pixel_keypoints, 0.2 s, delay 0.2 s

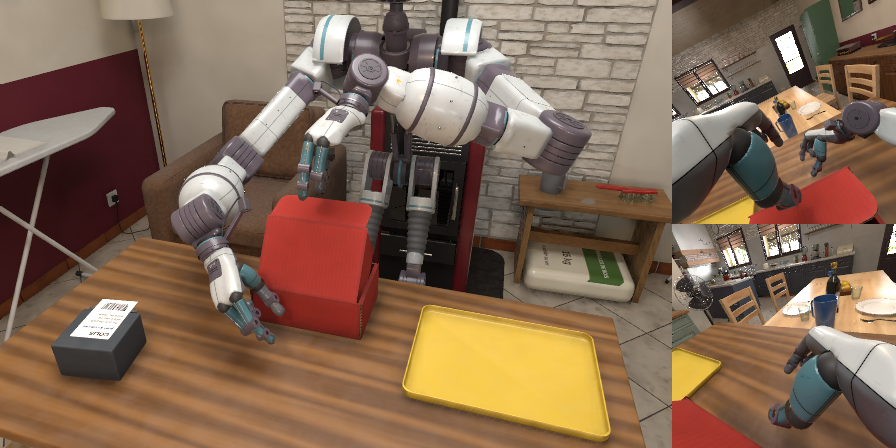R -122 186 961, 67 68 28, -12 47 -87, 37, tips 21 18 153, 21 98 155, 9 54 93. L -46 -72 988, -23 94 25, 30 -18 94, 49, tips 21 -11 153, 21 -106 155, 9 -54 93. Base. Camera 699, -1 -88 -48

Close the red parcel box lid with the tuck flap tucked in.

R400581505450626507443657502t500501500i500499500m500501500 L494378525486462525474469521t500501500i500500500m500500500 B500500500
